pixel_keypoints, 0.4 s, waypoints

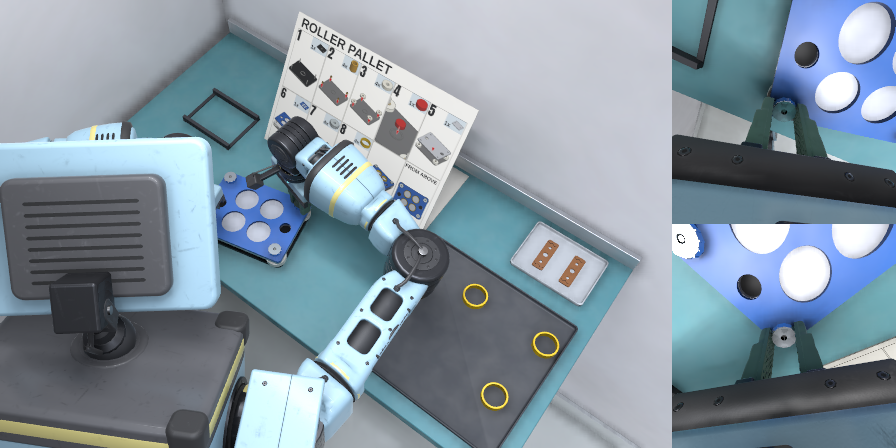R -73 -43 1386, 1 49 87, -59 -70 40, 24. L -270 -11 1370, 3 49 87, 92 33 -21, 24. Base. Camera 1231, -2 -50 -87

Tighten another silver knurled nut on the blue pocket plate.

R460418500463473503465461497 L354443500368497500365484500 B500500500
